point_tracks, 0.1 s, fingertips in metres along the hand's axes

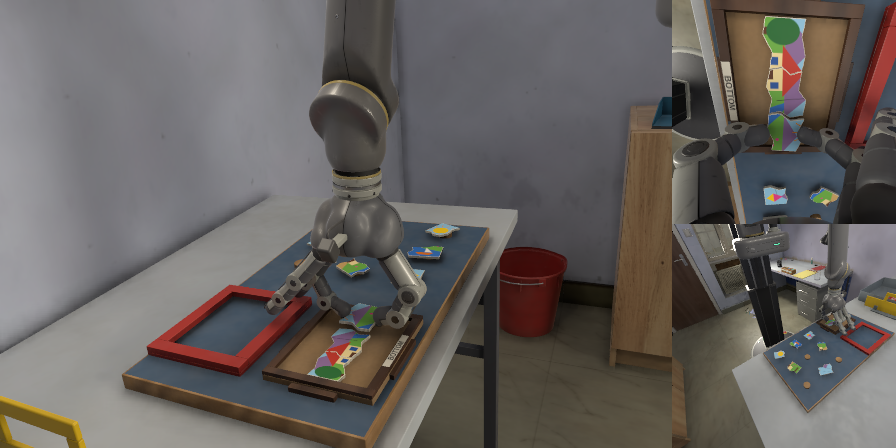R 34 125 742, 5 93 37, -89 -13 44, 33, tips 0 -30 158, 30 120 162, 0 27 160, -30 115 165. Base. Camera 1182, -9 -93 -35
0: (357.4, 233.5, 0.698)
1: (379.0, 320.5, 0.730)
2: (342.6, 312.5, 0.754)
3 thumb: (0.000, -0.030, 0.158)
4 index: (0.030, 0.120, 0.162)
5 middle: (0.000, 0.027, 0.160)
6 ring: (-0.030, 0.115, 0.165)
base: (0.000, 0.000, 0.000)

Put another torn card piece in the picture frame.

0: (358.5, 233.5, 0.699)
1: (378.0, 320.3, 0.732)
2: (343.9, 312.8, 0.753)
3 thumb: (0.000, -0.029, 0.157)
4 index: (0.030, 0.119, 0.162)
5 middle: (0.000, 0.025, 0.159)
6 ring: (-0.030, 0.119, 0.161)
